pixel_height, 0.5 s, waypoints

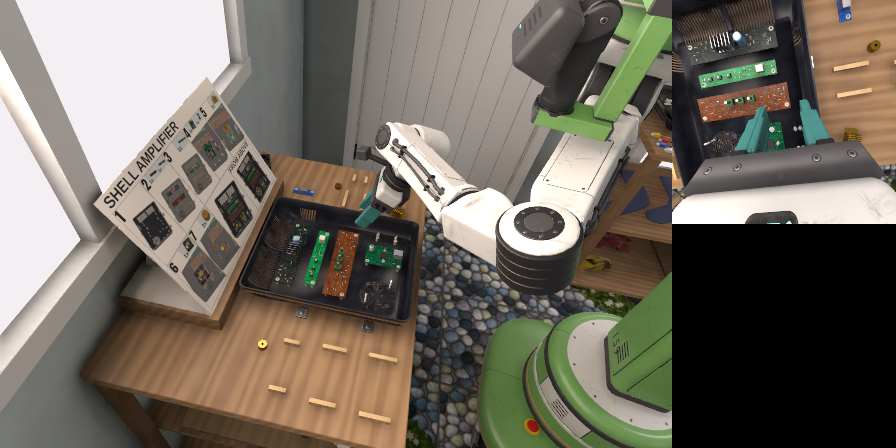R 111 679 682, -41 91 9, 21 0 98, 44. Base. Camera 778, 5 72 69, 100 -7 0

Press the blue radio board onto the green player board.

R309167094500499500496 B500500500
